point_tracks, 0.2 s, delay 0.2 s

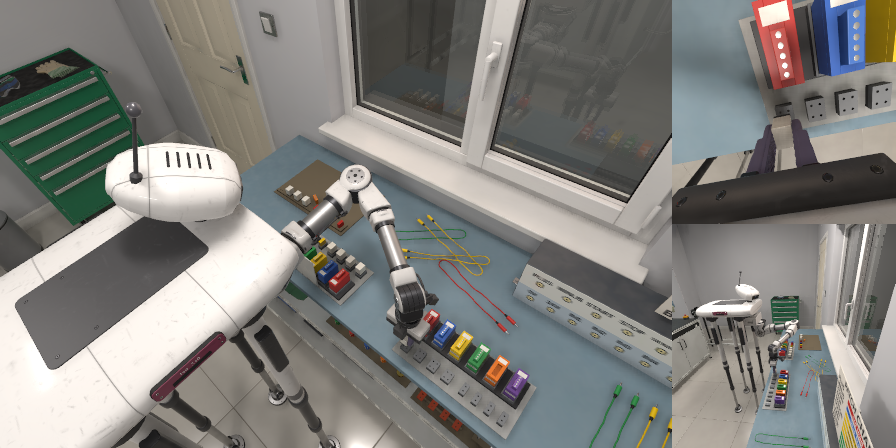R 203 328 1103, 10 66 74, 72 46 -51, 21. Base. Camera 1127, -10 -66 -75
0: (407.1, 317.1, 1.013)
1: (399.8, 332.7, 1.113)
2: (411.3, 341.4, 1.092)
base: (0.000, 0.000, 0.000)

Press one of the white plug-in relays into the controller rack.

0: (407.4, 318.4, 1.017)
1: (403.0, 336.0, 1.111)
2: (408.6, 340.2, 1.101)
